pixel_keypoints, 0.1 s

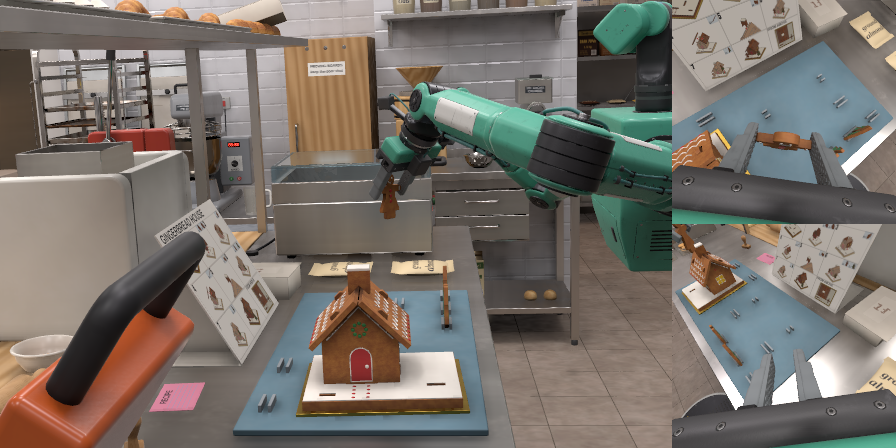R 203 -165 2148, -50 71 -49, -76 -9 64, 22. L 100 -65 1656, -36 70 62, 77 -15 62, 57. Base. Camera 582, -5 -98 -19

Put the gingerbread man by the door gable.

R602352500588400499573399501 L565383468557452469527459475
